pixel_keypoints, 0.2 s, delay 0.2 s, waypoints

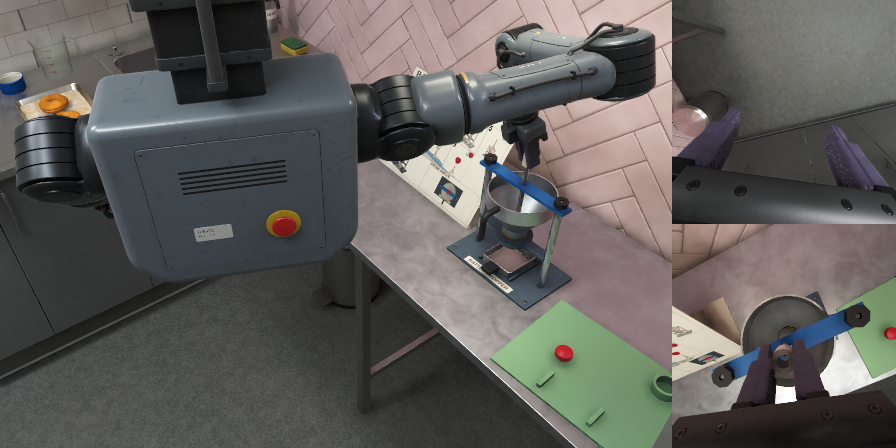R 426 -146 1405, 32 64 70, 35 61 -71, 23. L -436 -165 1618, 3 75 66, -99 13 -10, 94. Base. Camera 1159, -3 -75 -66

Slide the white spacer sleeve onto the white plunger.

R683345505687402499692410510 L319342500 B500500500
